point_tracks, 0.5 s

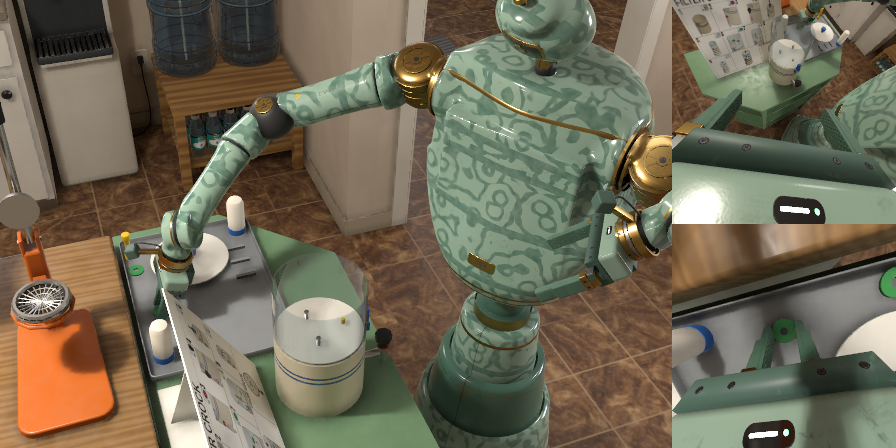R -367 173 1718, -32 78 54, -32 -62 71, 30. L 319 63 1213, -72 34 61, 33 -60 73, 110. Base. Camera 1266, 2 -76 -65
0: (172.2, 262.6, 1.653)
1: (162.0, 314.2, 1.700)
2: (158.0, 297.5, 1.736)
10: (626.0, 238.7, 1.140)
11: (556.3, 238.2, 1.260)
12: (544.0, 294.6, 1.166)
base: (0.000, 0.000, 0.000)

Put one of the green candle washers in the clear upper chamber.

0: (166.3, 229.1, 1.596)
1: (157.2, 279.5, 1.653)
2: (154.3, 272.9, 1.667)
10: (625.6, 238.6, 1.140)
11: (555.9, 238.2, 1.260)
12: (543.6, 294.5, 1.166)
